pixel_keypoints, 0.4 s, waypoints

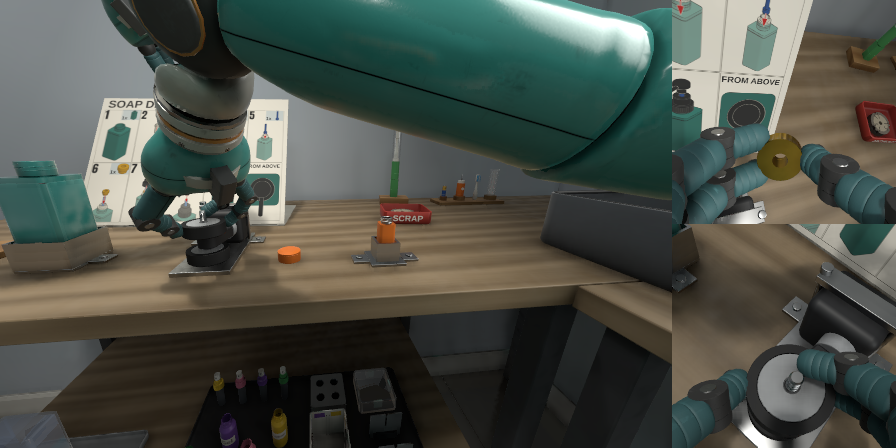R -173 -5 304, -45 49 75, 67 -37 64, 35, tips 0 -27 145, 12 15 144, -12 33 147. L -181 -200 372, 37 47 80, 92 -28 -26, 16, tips 0 16 145, 12 -16 146, -12 -16 146. Base. Head 24 17. Camera 146, 0 -96 -29

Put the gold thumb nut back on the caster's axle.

R366396503336509493388483510t500495500i500505500m500505500 L305167500389303505378311495t500483493i500512496m500516493 B500500500
